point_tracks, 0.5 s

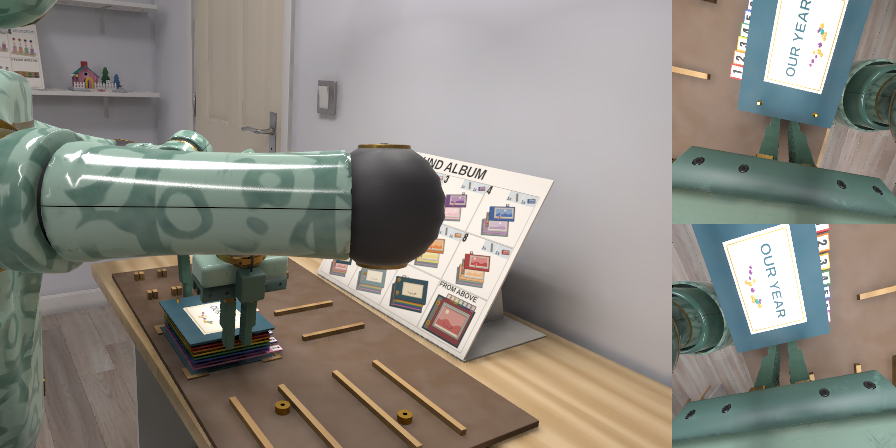R -131 149 752, -11 92 38, 86 -10 50, 13. L -224 107 903, 6 99 9, -86 9 -50, 13. Camera 401, 5 -97 -25
0: (240.2, 253.7, 0.707)
1: (224.0, 337.7, 0.744)
2: (247.6, 332.8, 0.760)
10: (188.2, 215.3, 0.892)
11: (184.0, 292.1, 0.895)
12: (204.4, 288.9, 0.911)

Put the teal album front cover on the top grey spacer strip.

0: (247.1, 244.1, 0.693)
1: (229.7, 330.0, 0.731)
2: (253.3, 324.8, 0.748)
10: (186.4, 201.3, 0.899)
11: (182.2, 277.5, 0.901)
12: (202.5, 274.7, 0.917)
